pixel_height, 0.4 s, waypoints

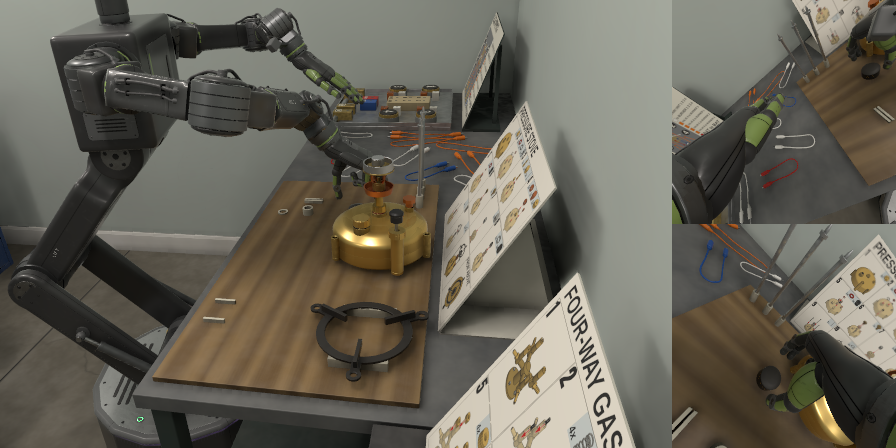R 19 533 1161, 0 100 0, 100 0 -2, 67, tips 15 6 124, 24 88 125, 7 88 125, -10 40 66, -21 39 59. L -65 416 1437, -4 100 1, -98 -4 19, 30, tips 55 -104 74, 27 -144 97, 5 -153 102, -18 -145 97, -40 -123 85. Base. Camera 601, -3 46 89, 100 5 0

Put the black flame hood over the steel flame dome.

R357195060501501499495t500504500i500497500m500496500r500500500l500500500 L318106185500500499499t500500500i500501500m500501501l500500500 B500500499
